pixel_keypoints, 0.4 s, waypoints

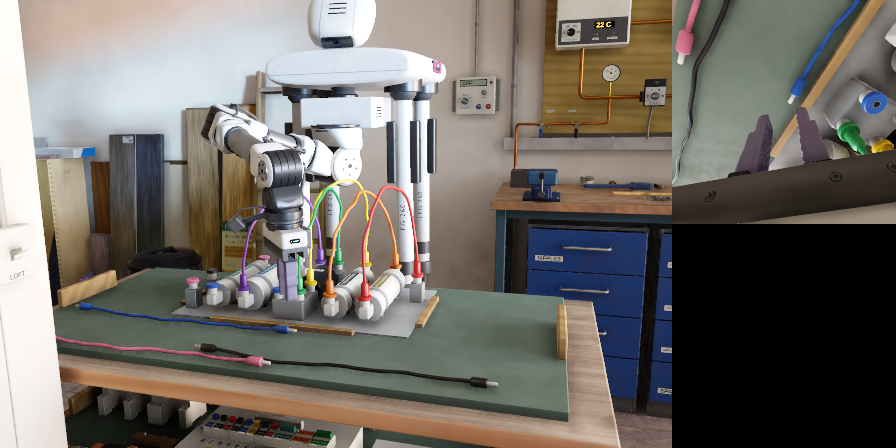R -88 121 1122, 4 97 23, -39 -20 90, 26. Base. Camera 429, -2 -98 -18

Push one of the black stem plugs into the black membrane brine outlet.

R455520485432619475431606478
